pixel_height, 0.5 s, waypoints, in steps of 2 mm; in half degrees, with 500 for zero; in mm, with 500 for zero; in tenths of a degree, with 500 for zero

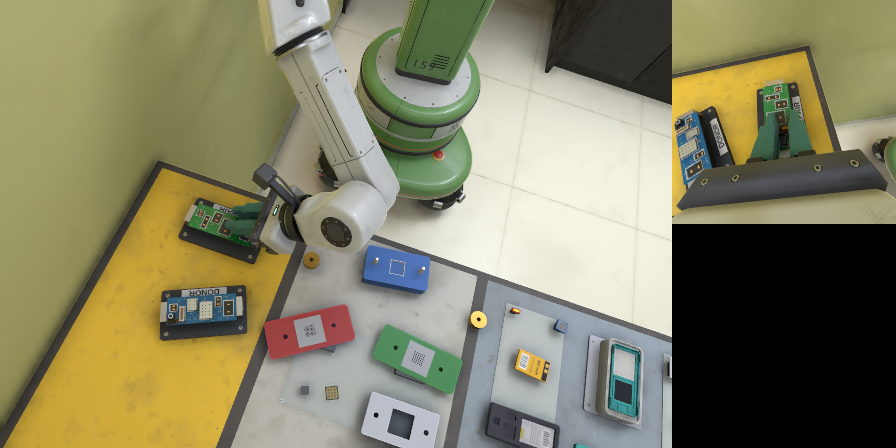R -83 684 290, -72 66 23, 31 0 95, 18. Base. Camera 1591, 10 92 39, 99 -11 0

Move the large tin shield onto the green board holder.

R237219457500499500516 B500500500
